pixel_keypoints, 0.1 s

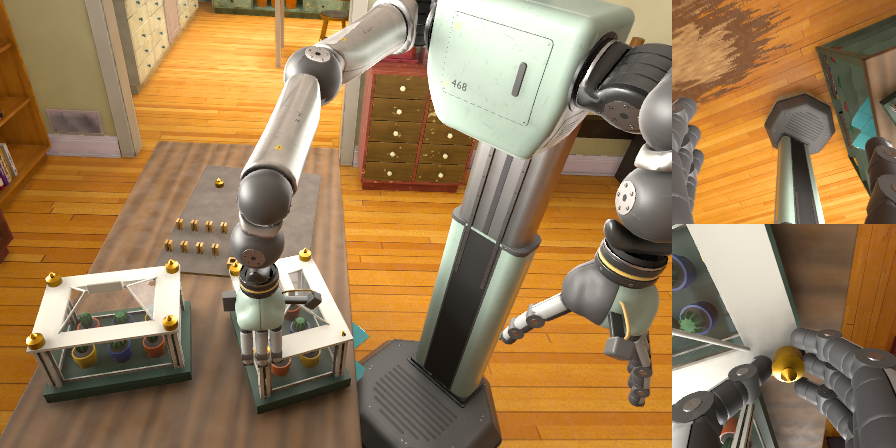R -126 212 824, -6 80 60, 13 60 -79, 21, tips 0 -18 145, 23 14 146, 0 21 148, -23 15 146. L 291 162 588, -6 78 62, -91 -30 29, 126, tips 0 76 145, 23 -74 147, 0 -74 147, -23 -74 147. Base. Camera 847, 6 -79 -61

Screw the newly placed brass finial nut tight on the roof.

R425608501430674494423690509t500503499i500500500m500491497r500500500 L774593500 B500500500
